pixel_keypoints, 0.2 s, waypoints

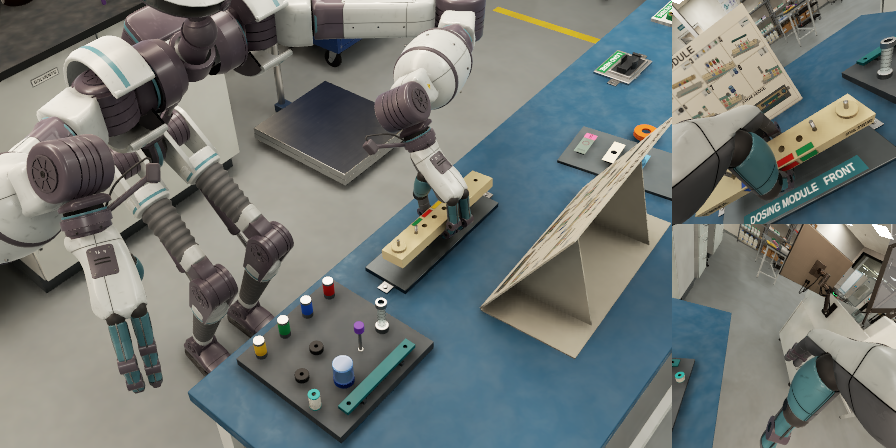R -270 157 1066, 7 72 69, 30 64 -71, 119, tips 21 -14 152, 30 130 154, 6 130 155. L 208 0 1553, 4 74 68, -74 -43 51, 20, tips 23 -36 151, 33 -80 152, 8 -74 149. Base. Camera 1116, -7 -73 -68

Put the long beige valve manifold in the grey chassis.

R282578499299612499311724499t500500500 L605434502597498499606506505t502474492i499514497m500503500 B500500500
